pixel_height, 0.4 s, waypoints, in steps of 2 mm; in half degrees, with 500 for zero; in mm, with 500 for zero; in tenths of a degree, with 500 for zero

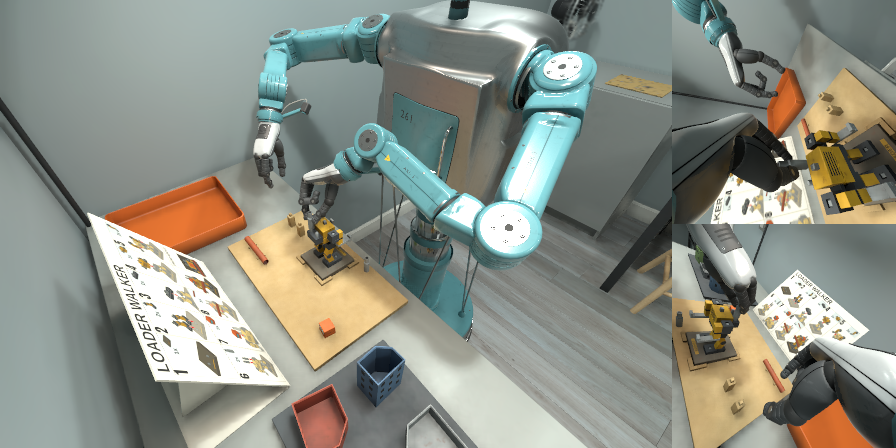R -178 494 731, 11 99 -10, -40 -5 -92, 26, tips 15 18 124, 15 76 126, 7 44 74. L -78 494 572, -31 86 -40, 84 5 -55, 1, tips 15 -35 124, 17 -58 125, 6 -45 62. Base. Camera 1465, -3 67 74, 100 4 0

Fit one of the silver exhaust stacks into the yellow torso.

R275177486t500500500m500500500 L310218480500500500499t502485495i502515494m500500500 B500500500
